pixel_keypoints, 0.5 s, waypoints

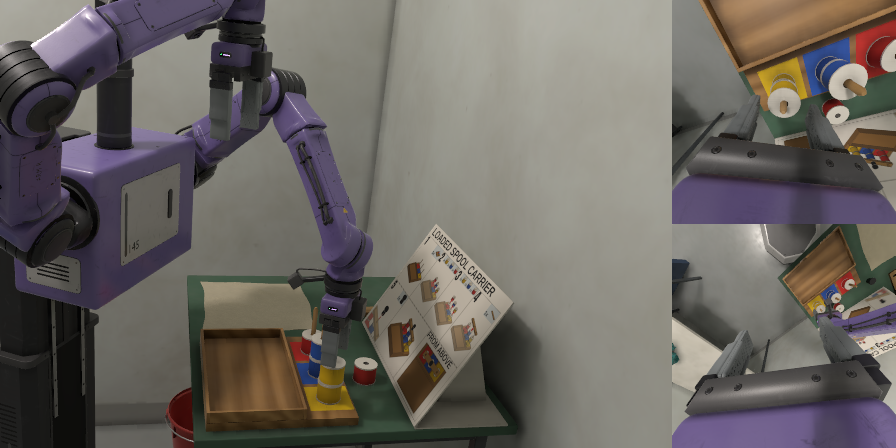R -151 -148 1046, -10 94 32, 29 -28 91, 94. L -2 238 1303, -10 94 32, 30 -28 91, 65. Base. Camera 1569, 10 -94 -32

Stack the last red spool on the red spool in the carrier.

R404231500 L526559533525631532513657533 B500500500
